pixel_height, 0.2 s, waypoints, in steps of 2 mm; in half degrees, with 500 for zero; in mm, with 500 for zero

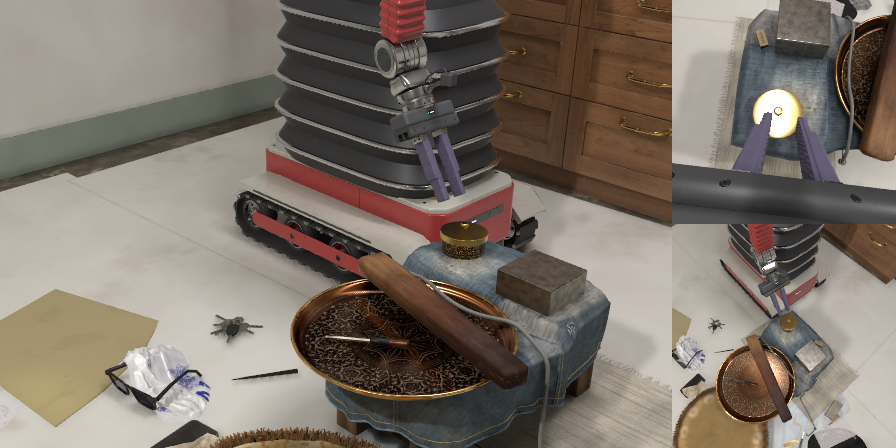R 217 644 1526, 34 85 -39, -75 0 -66, 33. Camera 981, 0 42 91, 100 0 0

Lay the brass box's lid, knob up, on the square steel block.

R454198161500497501500
